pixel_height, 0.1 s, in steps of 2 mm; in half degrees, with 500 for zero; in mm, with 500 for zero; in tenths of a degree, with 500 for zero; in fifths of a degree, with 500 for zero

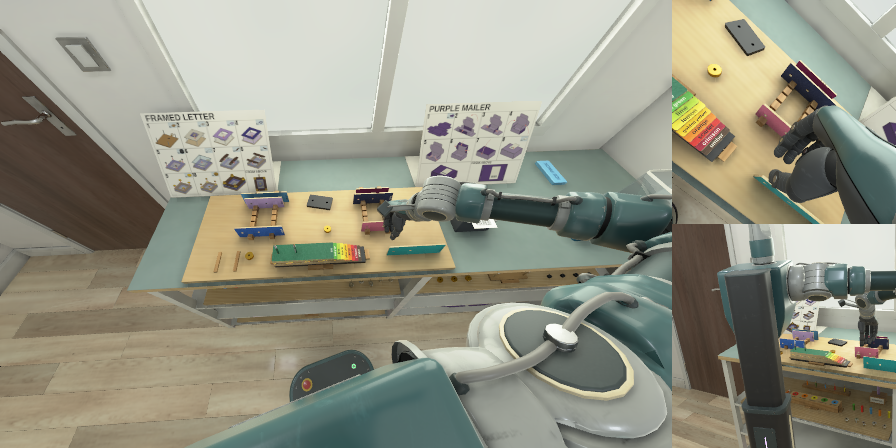R 156 549 340, -4 98 -22, -21 20 96, 14, tips 15 32 125, 21 61 125, 4 61 126, -13 61 121, -27 64 109. Base. Head -18 56. Camera 1466, 0 83 56, 100 0 0

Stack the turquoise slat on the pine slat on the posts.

R410233456521501501501t500500500i500500500l500499500 B500500500
